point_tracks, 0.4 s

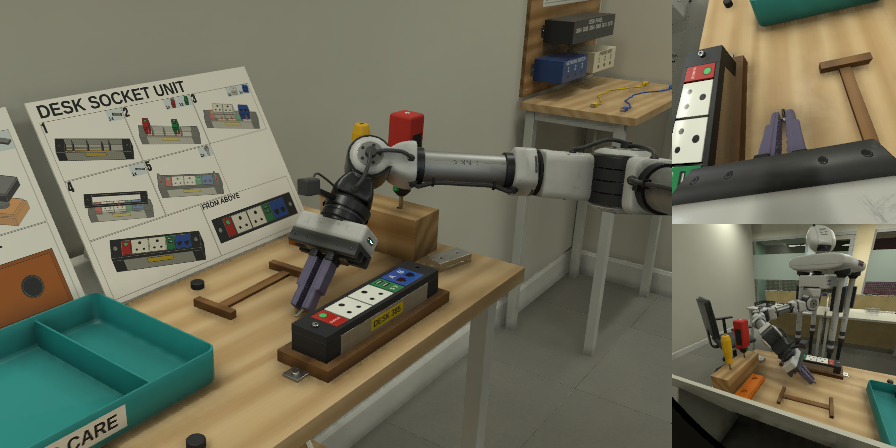R -42 105 1042, -40 87 -30, -83 -21 51, 8. Base. Camera 1281, 1 -94 -35
0: (338.9, 223.6, 1.078)
1: (312.4, 302.8, 1.035)
2: (295.7, 297.5, 1.049)
base: (0.000, 0.000, 0.000)

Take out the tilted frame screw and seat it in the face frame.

0: (338.5, 217.7, 1.075)
1: (311.9, 297.1, 1.033)
2: (296.5, 292.4, 1.047)
